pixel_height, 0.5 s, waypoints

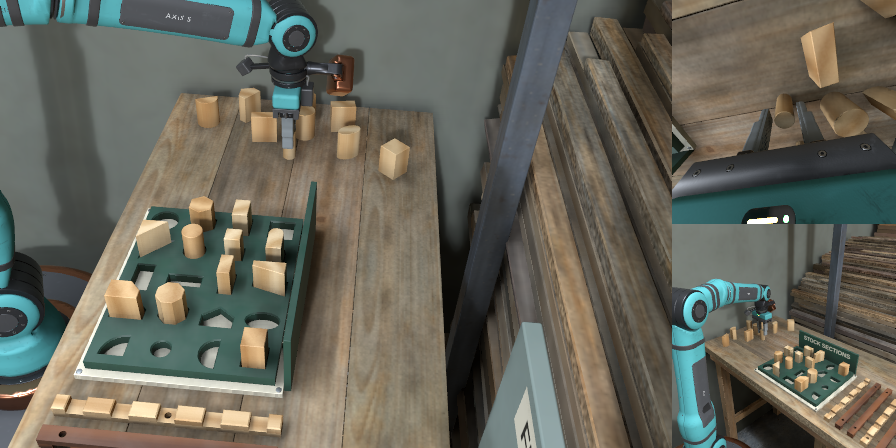R -60 741 1084, 0 100 0, 6 0 100, 35. Camera 791, 3 67 75, 100 -4 0

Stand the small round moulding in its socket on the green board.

R288133054500500500465
